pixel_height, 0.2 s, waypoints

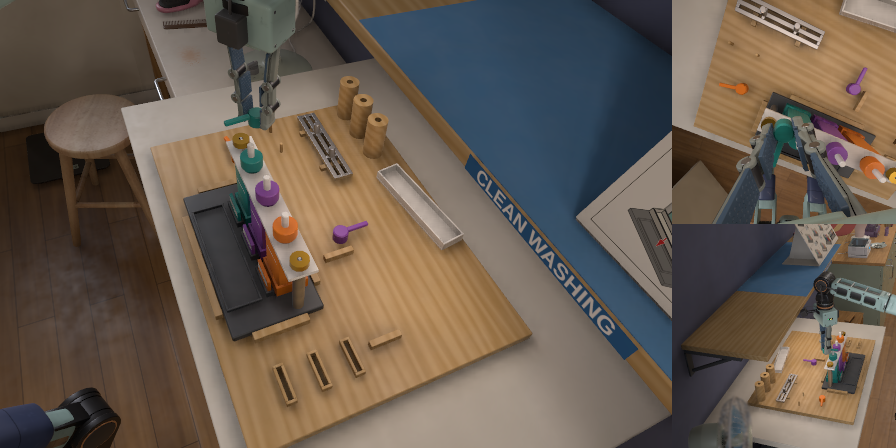R -80 462 576, 0 100 1, 89 1 -45, 24. Base. Camera 671, 6 78 62, 100 -8 0

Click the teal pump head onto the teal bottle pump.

R250122211499500500492 B500500500
